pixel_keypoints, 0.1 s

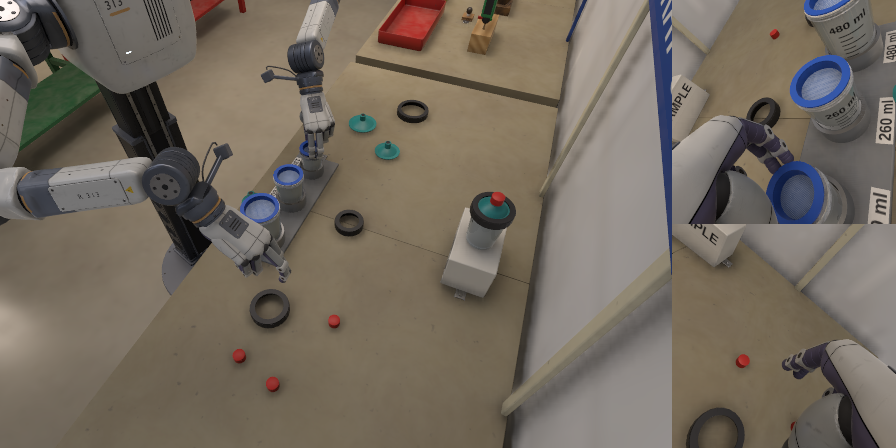R -146 70 763, 0 63 78, 92 31 -25, 96, tips 15 -10 124, 24 104 125, 6 105 126, -9 40 66, -21 39 59. L -64 -205 1101, -4 63 78, -29 -75 59, 57, tips 15 -7 125, 24 -80 126, 6 -79 125, -10 -41 61, -22 -40 55. Base. Camera 1731, -1 -63 -78

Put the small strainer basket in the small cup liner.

R409494500t500500500i500501500m500500500r500500500l500500500 L474330505472375500478398508t500496500i500502500m500502500r500500500l500500500 B500500500
